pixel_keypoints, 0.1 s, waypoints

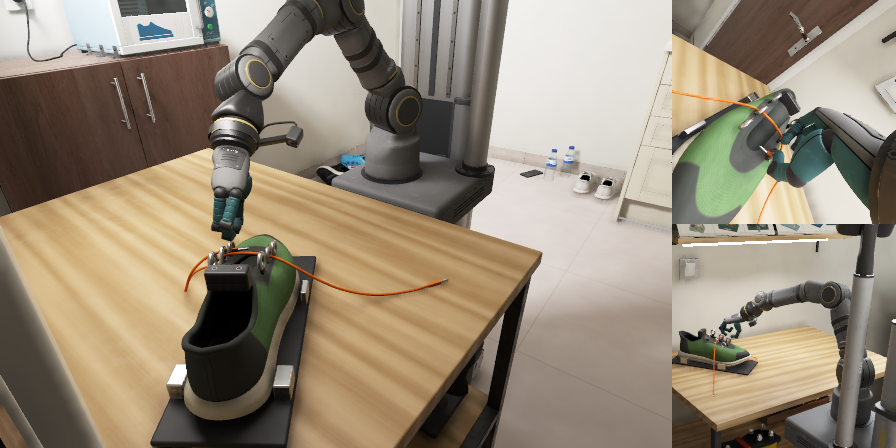R -134 18 554, -10 95 31, -1 31 -95, 5, tips 15 27 91, 15 52 91, 5 36 62. Base. Camera 1193, -4 -87 -48

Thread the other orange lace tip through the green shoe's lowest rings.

R398386528402521511397530503t500500500i500500500m500500500 B500500501
